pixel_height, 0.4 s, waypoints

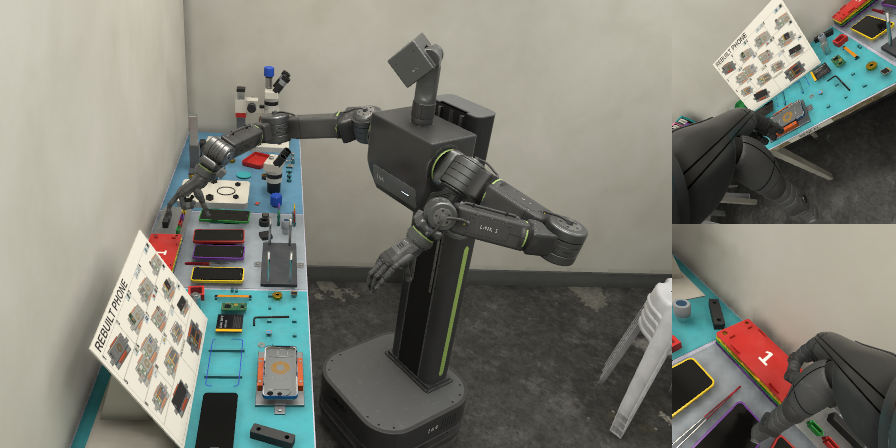R -354 874 1571, 10 98 -18, -95 4 -31, 60, tips 13 -7 104, 17 29 61, 3 101 103, -11 102 97, -16 28 52. L 186 810 1200, 0 100 0, 94 0 33, 81, tips 13 10 103, 18 -89 104, 3 -90 105, -11 -90 102, -24 -88 86. Base. Camera 1016, 4 48 87, 100 -7 0

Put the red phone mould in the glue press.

R182209157505504508499t500500500i500500500m500500500r500500500 L389280206 B500500500
